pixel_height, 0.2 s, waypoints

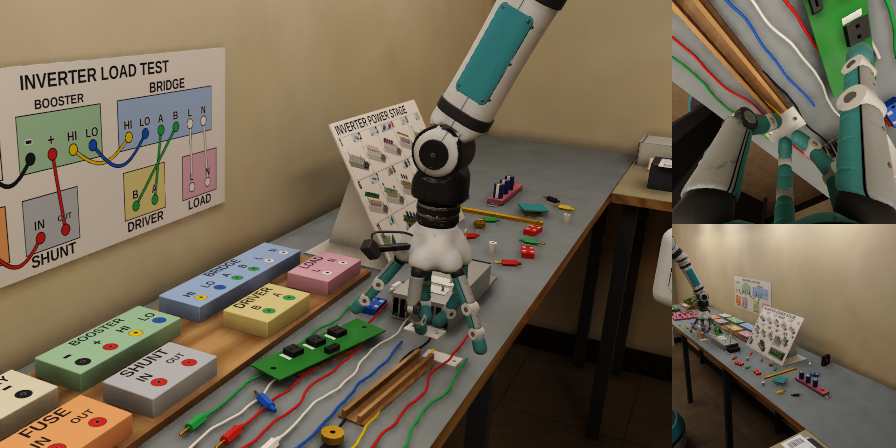R 154 462 1017, 0 100 1, 54 0 84, 20, tips 0 -18 146, 99 -32 140, 9 15 145, -9 15 146, -94 -30 143. Base. Camera 523, 1 30 95, 100 -5 0

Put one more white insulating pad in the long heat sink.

R437289096500500500485t500508496i500500500m499495498r502494497l502500501 B500500500
